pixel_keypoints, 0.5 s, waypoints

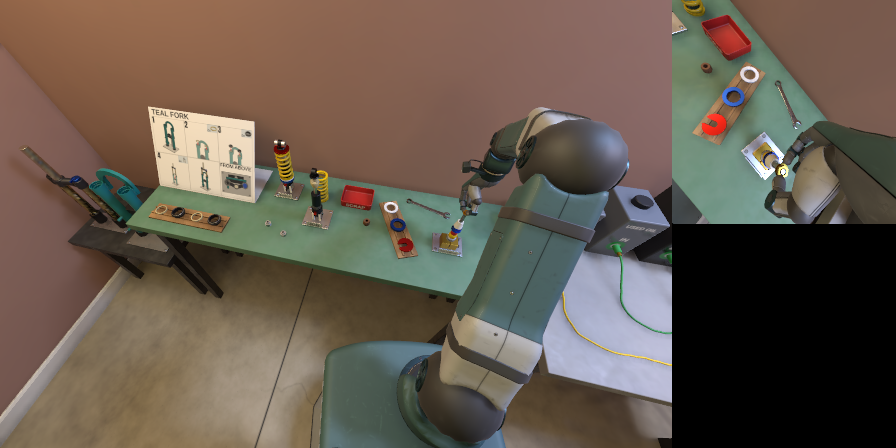R 389 -26 800, -6 96 28, 8 -28 96, 9, tips 18 29 107, 18 64 108, 7 43 74. Base. Camera 798, 0 -60 -80

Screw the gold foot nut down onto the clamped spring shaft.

R616437476636483504623485503t500500500i500500500m500500500 B500500500
